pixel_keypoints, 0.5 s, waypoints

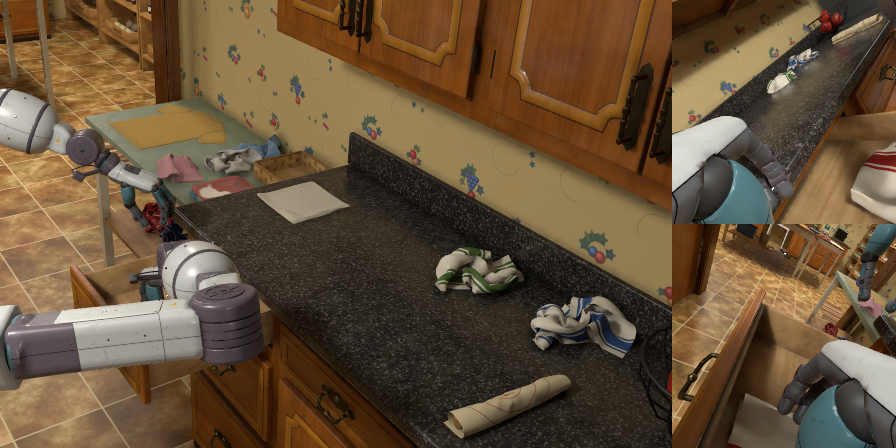R -442 219 1910, -13 88 46, -42 -47 78, 51, tips 21 22 153, 30 94 155, 6 94 154. L -478 -12 2064, 20 86 46, -98 15 14, 30, tips 22 -33 153, 30 -84 155, 6 -83 155. Base. Camera 1957, 6 -88 -47

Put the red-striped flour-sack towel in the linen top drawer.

R313615515316691514308662516t500500500i500499500m500499500 L304431500310494500326489500t500500500i500500500 B500500500
